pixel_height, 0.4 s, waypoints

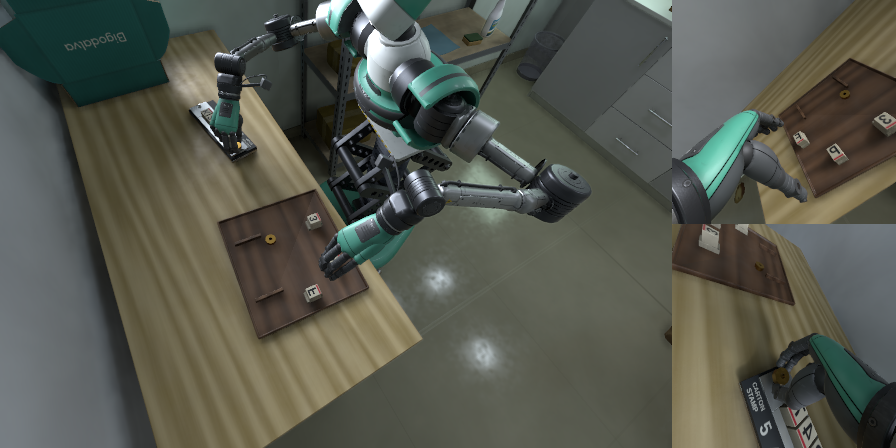R -236 740 688, 1 100 1, -16 1 -99, 26, tips 14 26 124, 24 67 125, 6 67 125, -10 40 60, -22 40 55. L 84 611 280, 0 100 1, 92 0 40, 96, tips 15 12 123, 21 -106 124, 4 -106 125, -13 -107 122, -28 -104 102. Base. Camera 786, 8 86 50, 100 -9 0

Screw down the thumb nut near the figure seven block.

R236144047499392500501t500500500i500501500m500501500r500500504l501499503 L348253175500499500500 B500500500
